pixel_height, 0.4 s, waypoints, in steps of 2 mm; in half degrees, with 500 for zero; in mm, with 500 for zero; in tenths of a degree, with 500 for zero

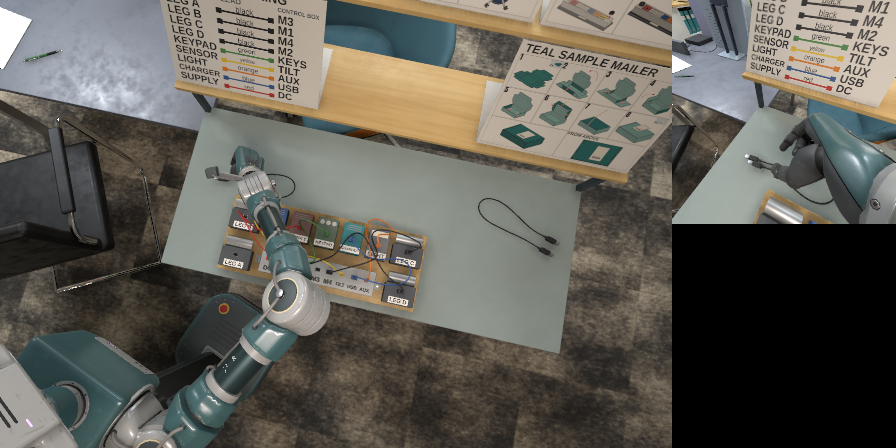R -290 1114 338, -53 85 -1, 13 10 99, 11, tips 15 28 125, 15 65 125, 6 43 75, -10 40 66, -21 39 60. Base. Camera 2155, -1 99 16, 100 1 0

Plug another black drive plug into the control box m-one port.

R243182441500506499499t500500500i499500500m500500500r500500500l500500500 B500500500
